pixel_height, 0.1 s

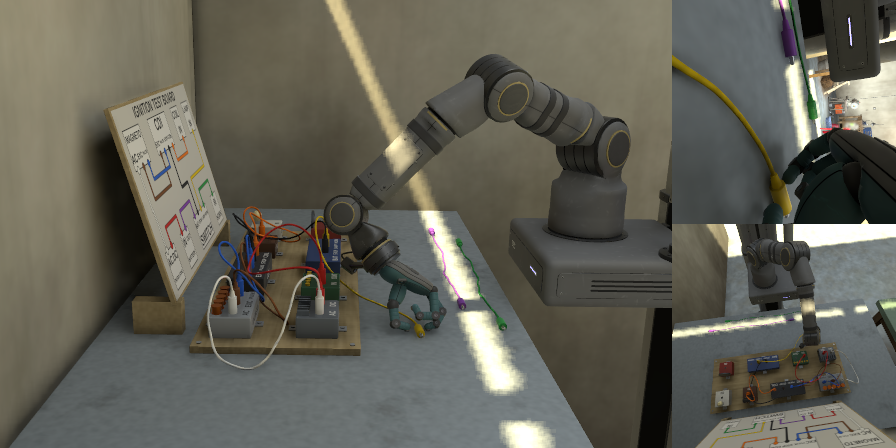R 133 467 1108, 5 85 -52, 100 0 10, 12, tips 14 22 91, 15 56 91, 5 36 62. Base. Camera 470, 0 26 97, 100 -1 0

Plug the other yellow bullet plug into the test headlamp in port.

R417332003500500500497t500503500i500498500m500500500 B500500500
